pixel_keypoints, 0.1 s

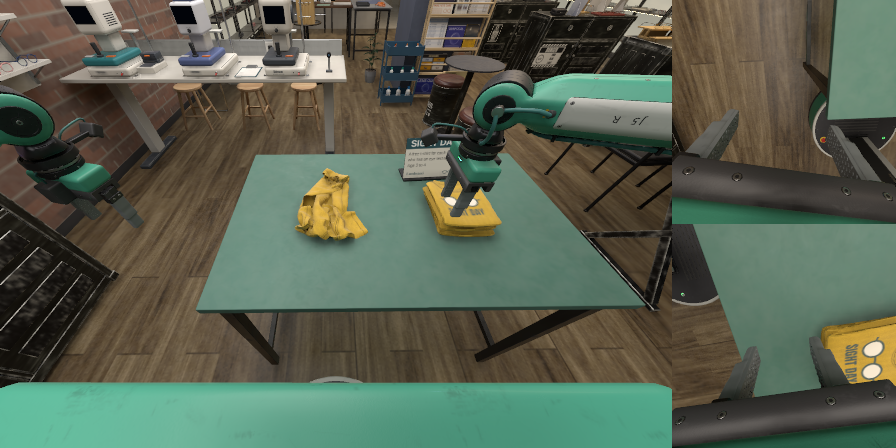R 256 -50 513, 0 67 74, 0 -74 67, 55. L -462 -15 483, 0 66 75, 98 16 -14, 96. Base. Head 0 49. Camera 578, 0 -66 -75

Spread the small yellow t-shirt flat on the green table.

R623392524607481521597446519 L255409530319491516282471534 B500500500
